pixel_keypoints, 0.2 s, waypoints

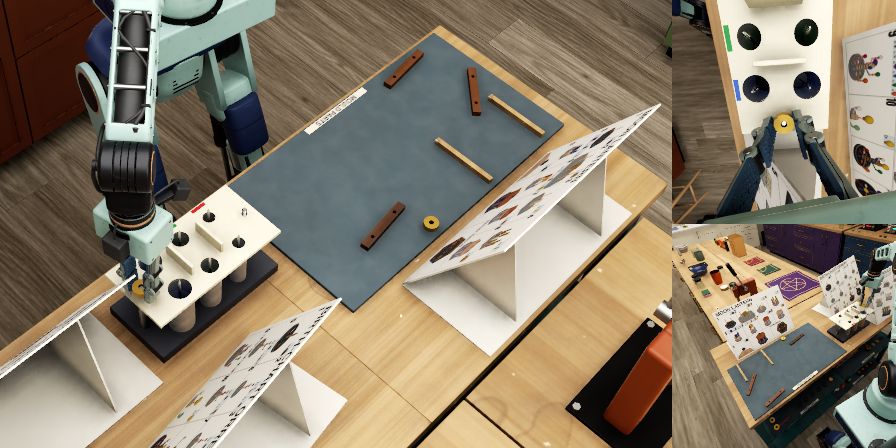R -293 89 1631, -8 58 81, 85 47 -25, 27. Base. Camera 1539, 9 -58 -81

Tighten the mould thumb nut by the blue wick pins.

R300519500295576500316598500 B500500500
